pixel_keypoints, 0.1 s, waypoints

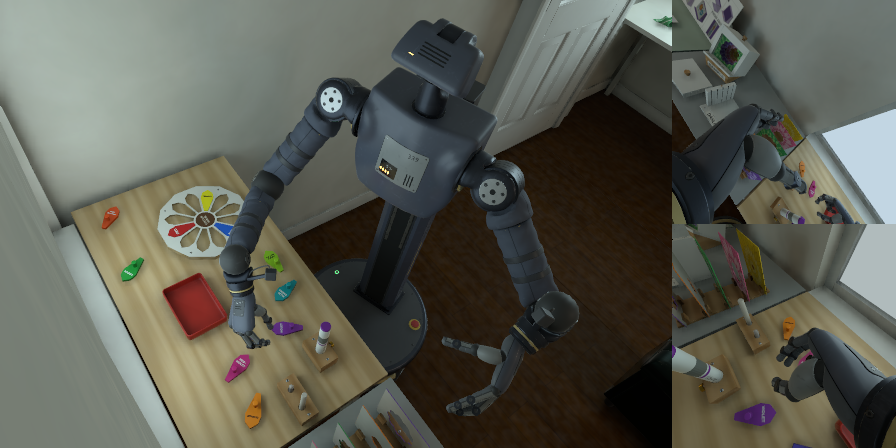R -177 280 1290, 42 55 72, -30 83 -47, 25, tips 15 27 124, 23 67 125, 6 67 125, -10 40 66, -22 40 60. L 212 277 929, -93 12 33, -2 -96 30, 96, tips 15 12 123, 21 -106 124, 4 -106 125, -13 -107 122, -28 -104 102. Base. Camera 1317, 12 -61 -78

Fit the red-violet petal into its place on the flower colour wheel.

R398642500425660502418689497t500500500i500500500m500500499r500500500l501499500 L681721500
